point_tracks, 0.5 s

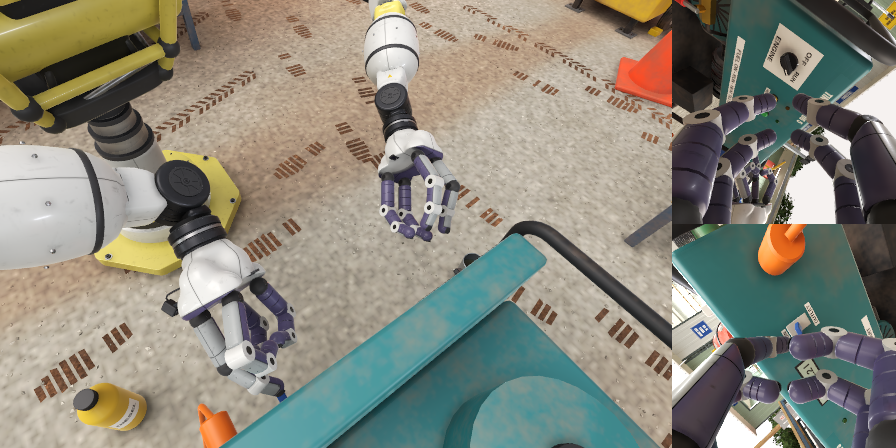R -98 248 560, 47 88 -4, 18 -5 98, 0, tips 0 0 235, 29 18 173, -29 18 173, -29 -18 173. L 195 6 774, 14 91 -40, 59 -40 -70, 22, tips 29 24 235, 29 -24 234, -29 -24 234, -29 23 234. Camera 1197, 4 -56 -83
0: (237.1, 312.6, 0.565)
1: (270.3, 383.6, 0.550)
2: (274.7, 377.4, 0.570)
3: (0.000, 0.000, 0.235)
4: (0.029, 0.018, 0.173)
5: (-0.029, 0.018, 0.173)
6: (-0.029, -0.018, 0.173)
10: (412.1, 178.2, 0.821)
11: (432.2, 221.7, 0.759)
12: (417.5, 229.3, 0.788)
13: (0.029, 0.024, 0.235)
14: (0.029, -0.024, 0.234)
15: (-0.029, -0.024, 0.234)
16: (-0.029, 0.023, 0.234)

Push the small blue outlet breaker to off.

0: (241.2, 322.4, 0.588)
1: (273.5, 390.5, 0.574)
2: (277.7, 384.3, 0.593)
4: (0.029, 0.019, 0.174)
10: (401.9, 203.7, 0.833)
11: (438.7, 238.7, 0.770)
12: (424.4, 250.3, 0.788)
